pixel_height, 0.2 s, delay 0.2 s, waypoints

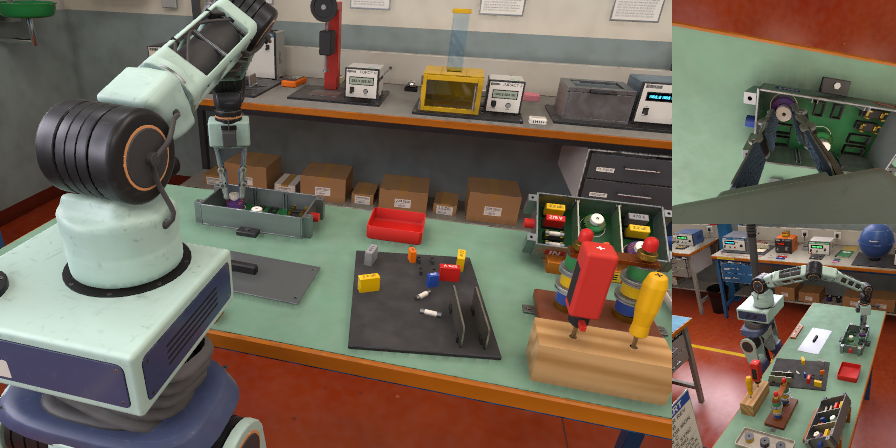R -245 497 1166, 0 100 1, 98 0 18, 25. Base. Camera 555, 1 45 89, 100 -3 0

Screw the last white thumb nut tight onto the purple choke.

R233189056499556502489 B501501500
